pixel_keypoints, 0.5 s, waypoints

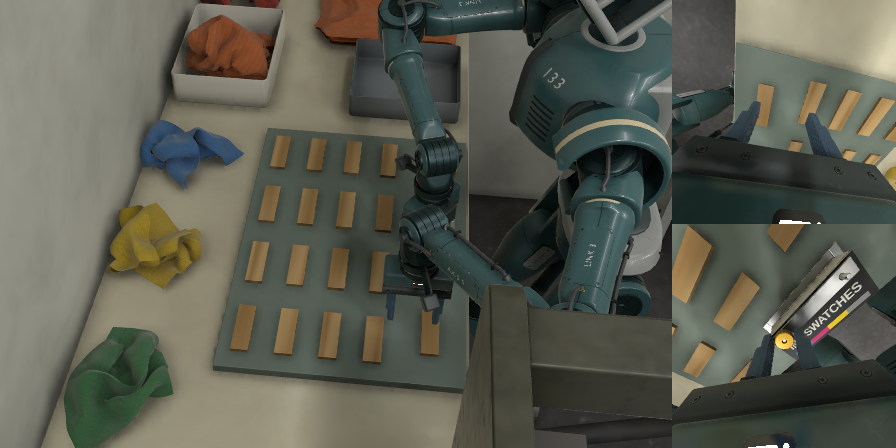R 168 30 1692, -2 68 73, 67 -54 52, 30. L 130 151 1531, -2 69 72, -99 -9 6, 64. Base. Camera 1334, 2 -69 -72

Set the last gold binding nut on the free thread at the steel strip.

R596443498581525496597499500 L582562500551628499600635500 B499500500
